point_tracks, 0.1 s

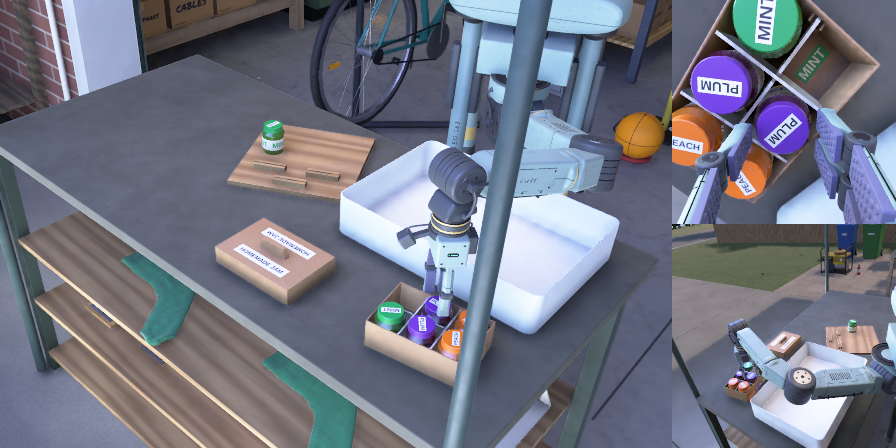R 182 124 1317, -3 81 58, -7 -58 81, 52. Base. Camera 957, 3 -81 -58
0: (447.0, 238.8, 1.247)
1: (443.1, 307.7, 1.287)
2: (435.4, 280.4, 1.346)
base: (0.000, 0.000, 0.000)

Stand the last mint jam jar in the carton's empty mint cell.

0: (439.9, 218.5, 1.249)
1: (436.2, 287.9, 1.289)
2: (428.8, 261.5, 1.348)
